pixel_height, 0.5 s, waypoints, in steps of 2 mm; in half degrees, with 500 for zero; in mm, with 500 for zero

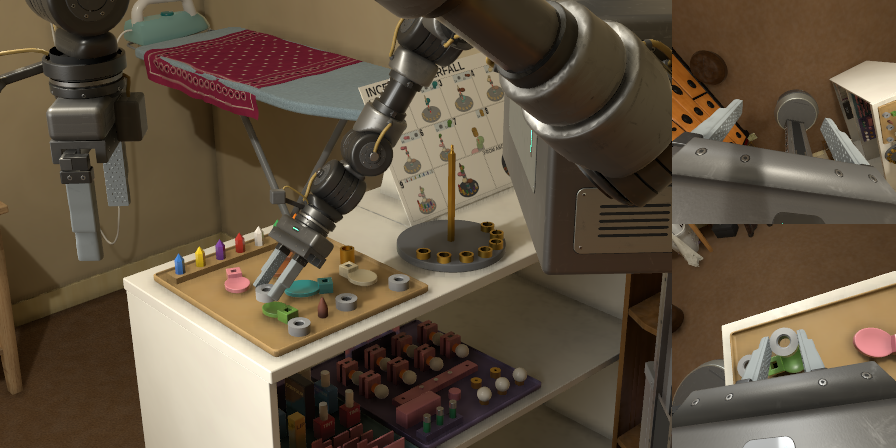R -140 842 1653, -59 69 -41, -57 0 82, 36. L -221 387 907, 0 100 0, 2 0 100, 110. Camera 1688, -1 40 92, 100 3 0

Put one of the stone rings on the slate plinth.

R327230456499577501464 L105217650500500500500
